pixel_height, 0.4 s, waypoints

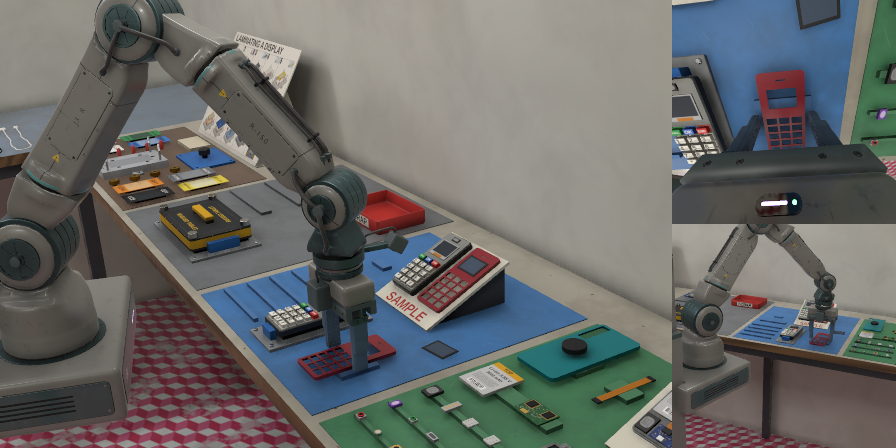R -29 610 1082, 0 100 0, 46 0 -89, 70. Base. Camera 631, -3 36 93, 100 7 0

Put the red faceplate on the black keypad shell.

R346350019500500500486 B500500500
